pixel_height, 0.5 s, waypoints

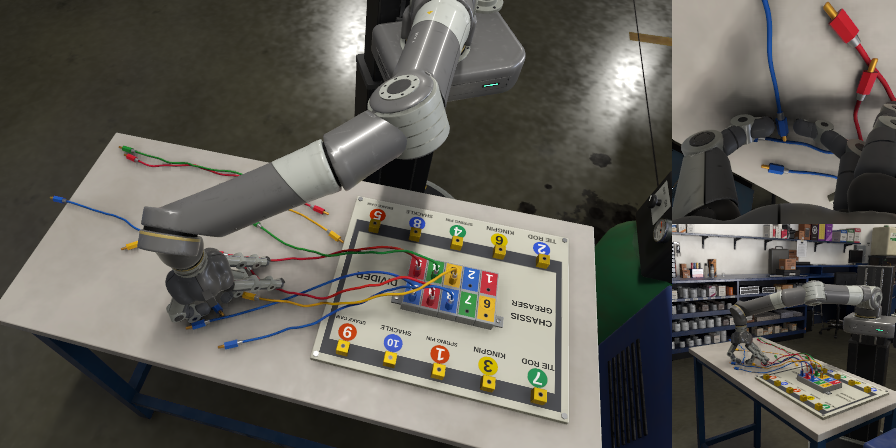R -238 912 431, 5 100 3, 86 -6 51, 23, tips 0 -24 158, 30 124 158, 0 22 160, -30 125 156. Base. Camera 919, 0 83 56, 100 0 0

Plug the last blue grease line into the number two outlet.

R216304007500500500485t500506500i500502499m500491500r500500500 B500500500
